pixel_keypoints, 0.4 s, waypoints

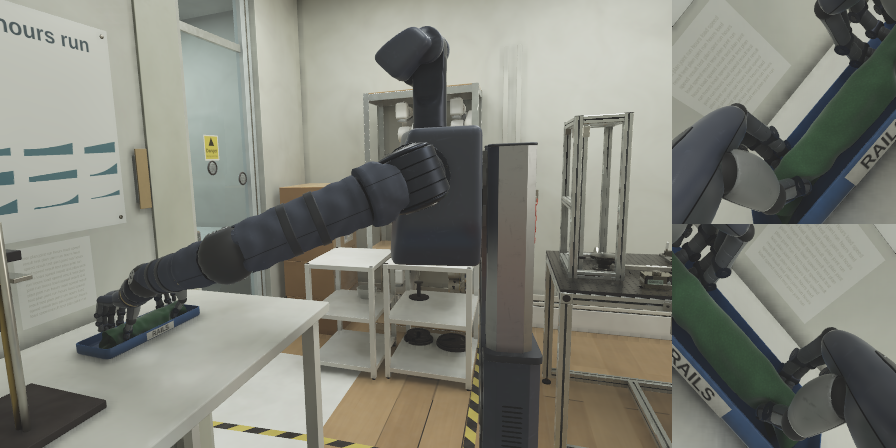R -460 233 1190, -30 91 29, -95 -32 2, 20, tips 23 23 126, 21 59 126, 8 55 127, -13 50 122, -28 50 109. L -521 254 1052, -30 91 28, 70 41 -59, 18, tips 23 -24 126, 21 -59 127, 3 -55 129, -13 -49 122, -28 -49 110. Base. Camera 421, -4 -99 -14

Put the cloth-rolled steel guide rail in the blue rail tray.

R332571509332633503324630503t498552476i498474489m497484492r502496498l500499500 L285593513283664511280658504t499448475i498530486m502520489r501501499 B500500500
